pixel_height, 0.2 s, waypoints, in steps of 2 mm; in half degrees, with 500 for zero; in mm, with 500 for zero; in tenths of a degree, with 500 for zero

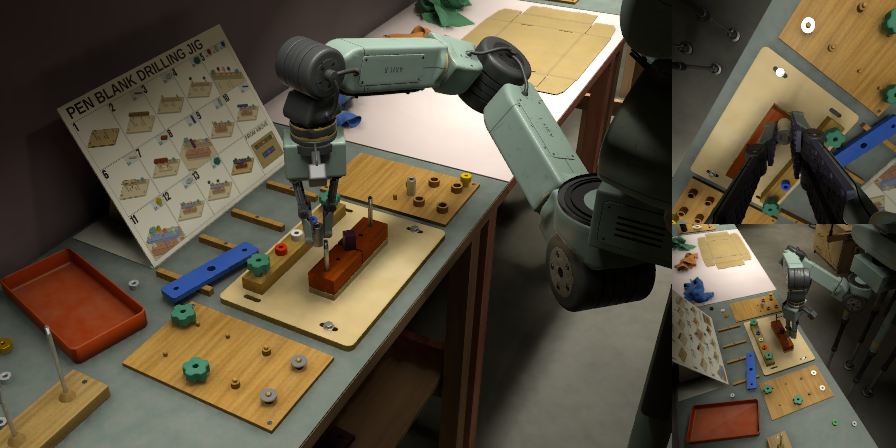R -46 664 984, 0 100 -1, -100 0 -7, 14. Base. Camera 1668, -2 56 83, 100 3 0

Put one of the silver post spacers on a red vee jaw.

R323216502501500500486 B500500500
